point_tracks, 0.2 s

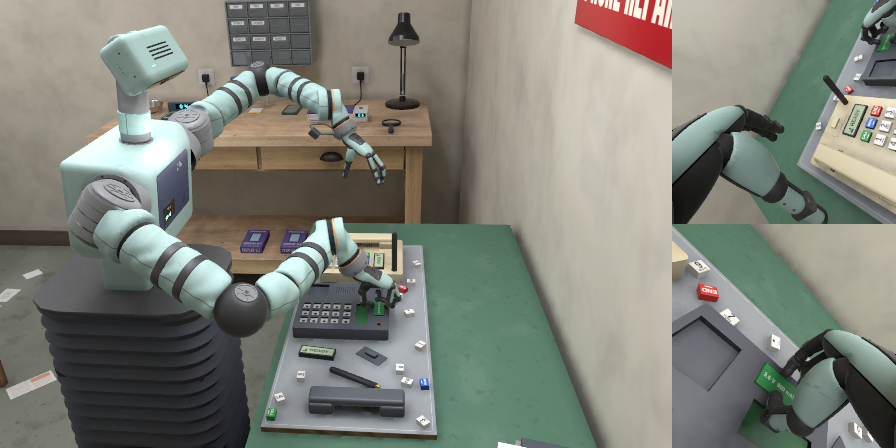R 95 184 1270, 3 90 44, 98 4 -17, 11, tips 14 22 91, 15 54 92, 5 37 53. L 66 -116 1492, 4 90 43, -86 -19 47, 81, tips 13 10 103, 18 -89 104, 3 -90 105. Base. Camera 756, -3 -90 -43
0: (378.8, 259.8, 1.217)
1: (371.7, 307.5, 1.273)
2: (386.0, 308.5, 1.268)
3: (0.014, 0.022, 0.091)
4: (0.015, 0.054, 0.092)
5: (0.005, 0.037, 0.053)
10: (360.2, 131.3, 1.440)
11: (343.8, 174.2, 1.516)
12: (378.9, 180.2, 1.468)
13: (0.013, 0.010, 0.103)
14: (0.018, -0.089, 0.104)
15: (0.003, -0.090, 0.105)
base: (0.000, 0.000, 0.000)

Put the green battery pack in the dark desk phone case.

0: (378.6, 259.7, 1.217)
1: (374.2, 307.6, 1.272)
2: (383.5, 308.2, 1.268)
3: (0.014, 0.024, 0.090)
4: (0.015, 0.052, 0.091)
